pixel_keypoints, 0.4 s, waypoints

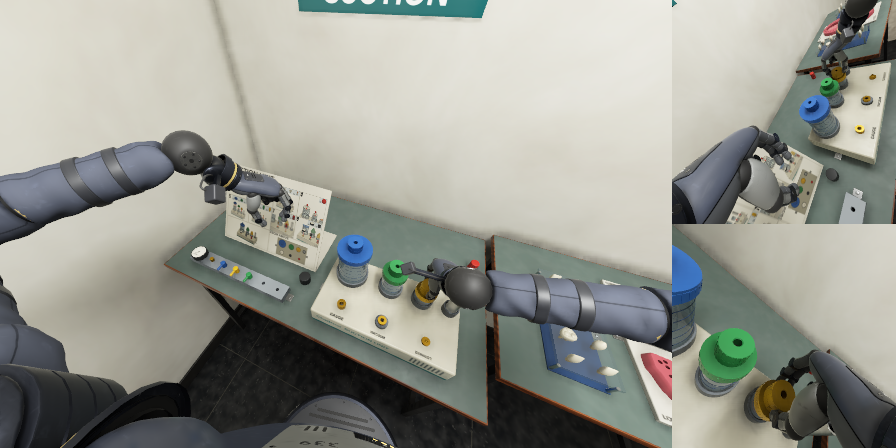R 255 170 608, -1 68 73, 37 -68 64, 33, tips 13 21 124, 24 70 125, 6 69 125, -10 41 58, -21 41 52. L -155 -14 551, 0 69 73, -88 35 -33, 34, tips 15 -22 125, 24 -71 125, 7 -71 126, -10 -41 65, -21 -39 60. Base. Camera 1472, 0 -69 -73

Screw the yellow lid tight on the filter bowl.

R607557511586598528597590490t503525494i498486496m500489497r499502498l500501498 L425429502428495504446485499t500500500i500500500m500500500r500500499l500500500 B500500500
